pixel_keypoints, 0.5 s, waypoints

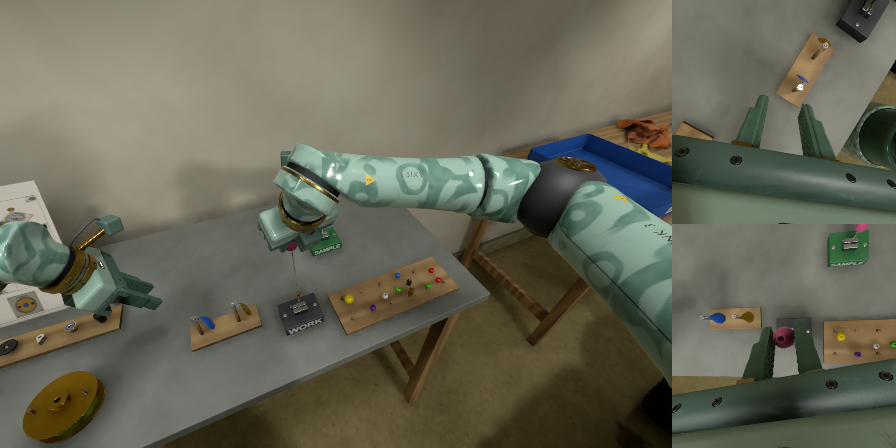R -82 32 532, -27 40 88, 83 -36 42, 22. L -345 131 542, 33 46 82, 68 48 -55, 35. Base. Camera 1462, 0 -75 -66

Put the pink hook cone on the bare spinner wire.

R468536613449572595466560588 L245574500 B500500500
